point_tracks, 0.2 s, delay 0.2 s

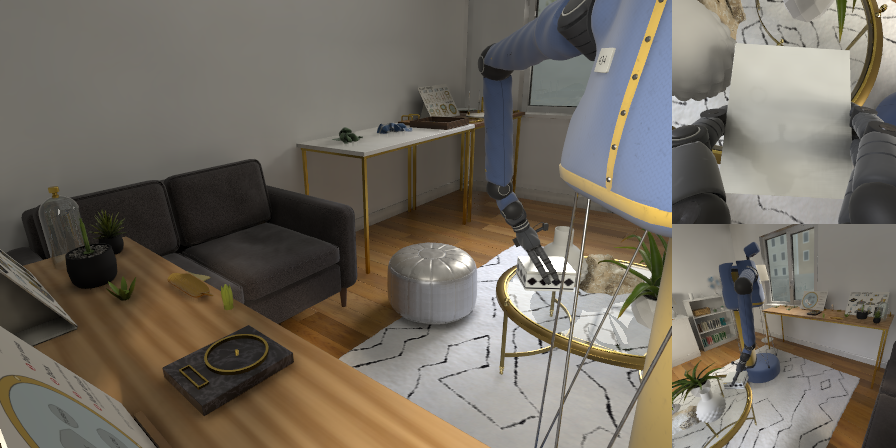R 776 160 1716, 54 81 23, -12 34 -93, 136, tips 0 -72 178, 15 83 179, -15 90 176. Base. Camera 1306, -5 -94 -33
0: (528.1, 240.1, 1.688)
1: (536.3, 257.1, 1.789)
2: (548.8, 275.2, 1.643)
3: (0.000, -0.072, 0.178)
4: (0.015, 0.083, 0.179)
5: (-0.015, 0.090, 0.176)
base: (0.000, 0.000, 0.000)

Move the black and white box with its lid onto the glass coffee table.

0: (558.5, 249.6, 1.692)
1: (565.5, 267.0, 1.785)
2: (579.2, 284.0, 1.654)
3: (0.000, -0.042, 0.179)
4: (0.015, 0.051, 0.184)
5: (-0.015, 0.083, 0.179)
